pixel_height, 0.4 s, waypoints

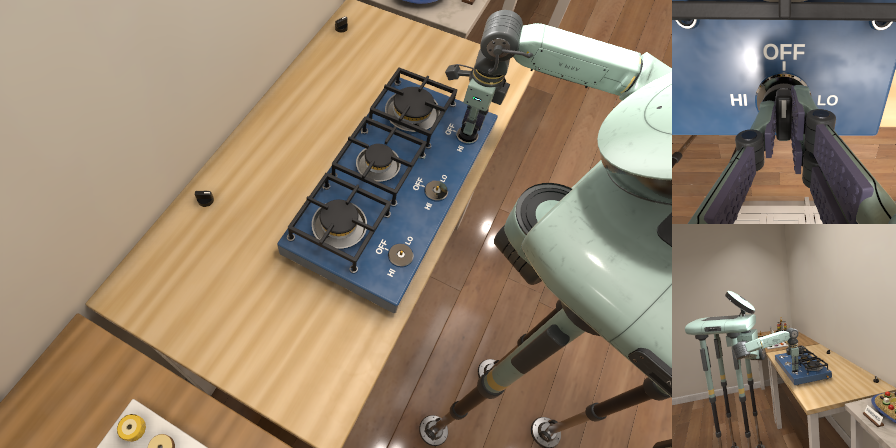R 305 880 768, 0 100 0, 49 0 87, 11. Base. Camera 983, 0 87 50, 100 0 0

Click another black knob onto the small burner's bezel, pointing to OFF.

R470123104500500500519 B500500500
